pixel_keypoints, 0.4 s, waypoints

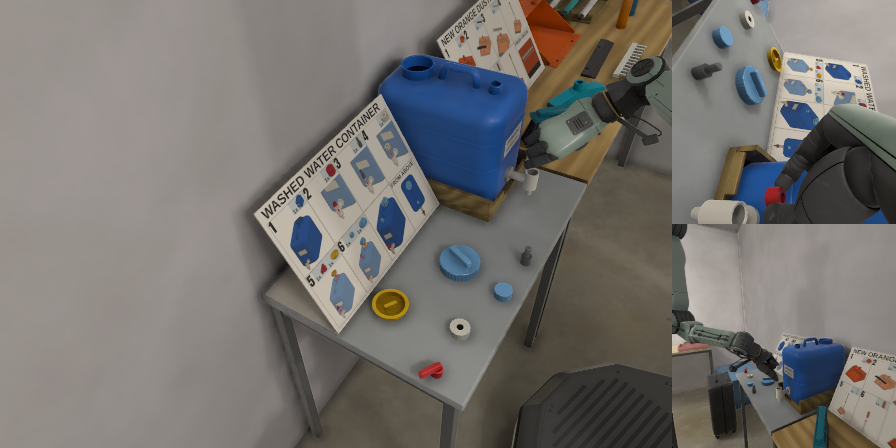R 434 -140 1186, -24 25 94, -85 42 -33, 5, tips 20 40 148, 21 74 150, 8 53 76, -13 50 68. Camera 935, -10 -69 -71

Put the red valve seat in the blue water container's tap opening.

R733376525702404522696409524t502512497i501488497m500501499r500501500
